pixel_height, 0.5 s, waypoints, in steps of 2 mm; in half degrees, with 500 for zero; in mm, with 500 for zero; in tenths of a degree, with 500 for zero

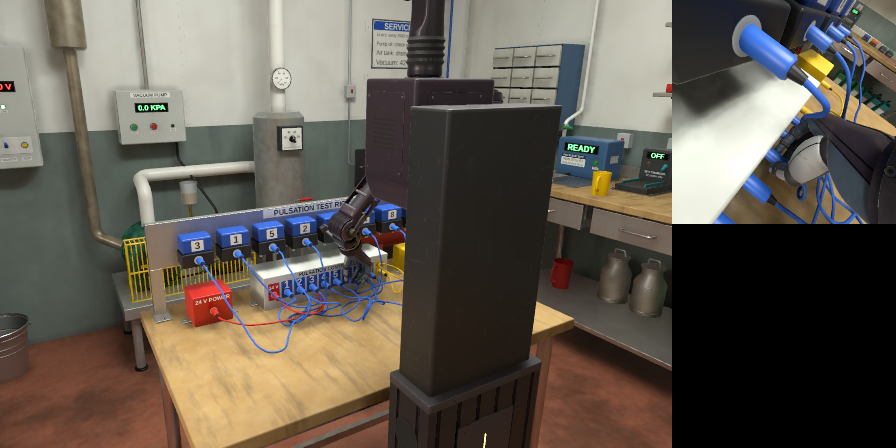R 45 545 1291, -24 97 9, 78 14 61, 12, tips 14 27 104, 18 53 106, 3 50 104, -10 49 102, -25 52 93. Base. Camera 1414, 0 28 96, 100 0 0

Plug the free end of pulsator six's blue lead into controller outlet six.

R350277435500500500520t498491500i500507499m500516501r500511500l501510499 B500500500
